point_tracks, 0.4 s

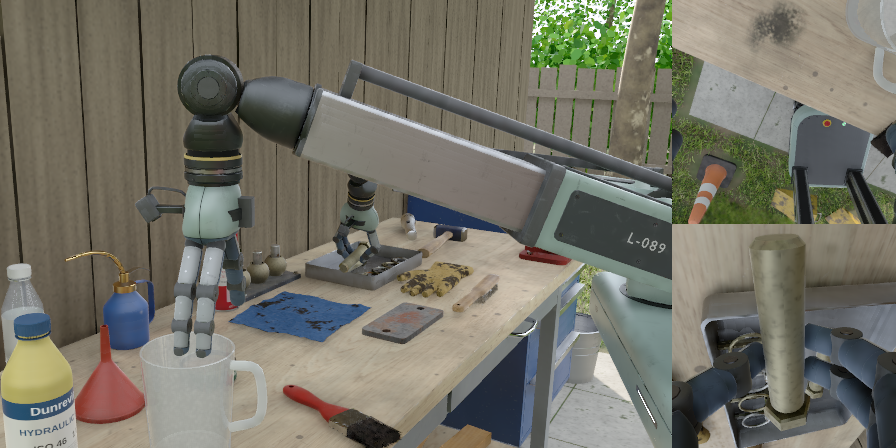R 47 72 1699, -5 80 60, -88 -32 35, 18, tips 0 -18 145, 12 17 146, -12 18 146. L -129 99 790, -2 97 23, 17 -22 96, 126, tips 0 75 145, 12 -74 147, -12 -74 147. Camera 540, 2 -97 -23
0: (358.7, 212.5, 1.626)
1: (362.6, 256.7, 1.692)
2: (347.8, 251.2, 1.705)
3: (0.000, -0.018, 0.145)
4: (0.012, 0.017, 0.146)
5: (-0.012, 0.018, 0.146)
10: (213.4, 206.0, 0.763)
11: (236.1, 293.2, 0.860)
12: (191.6, 339.9, 0.720)
13: (0.000, 0.075, 0.145)
14: (0.012, -0.074, 0.147)
15: (-0.012, -0.074, 0.147)

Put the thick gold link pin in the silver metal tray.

0: (366.8, 207.4, 1.716)
1: (363.3, 251.9, 1.772)
2: (354.6, 248.7, 1.779)
3: (0.000, 0.004, 0.135)
4: (0.012, 0.001, 0.139)
5: (-0.012, 0.000, 0.140)
10: (213.4, 206.1, 0.763)
11: (236.1, 293.3, 0.860)
12: (191.5, 340.0, 0.720)
